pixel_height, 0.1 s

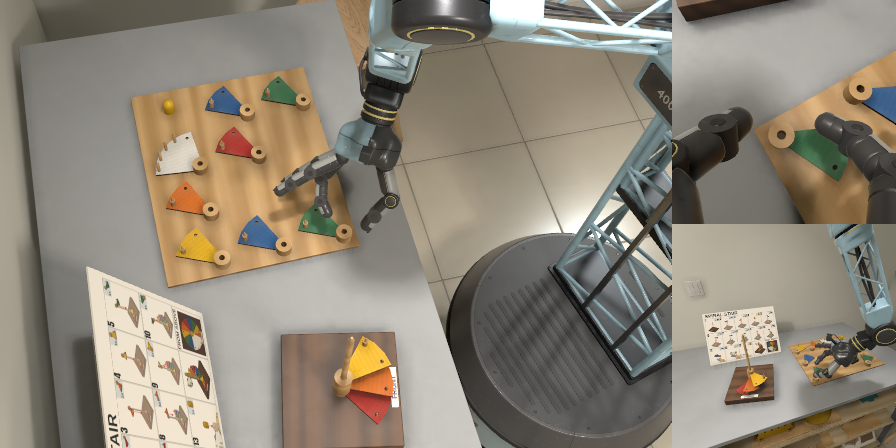R 103 1343 744, -23 74 -63, -95 -3 30, 52, tips 0 -39 176, 30 125 156, 0 37 178, -30 125 157. Camera 1433, 5 88 47, 100 -6 0

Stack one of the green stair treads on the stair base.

R347215079500500501499t500500500i500501500m500500500
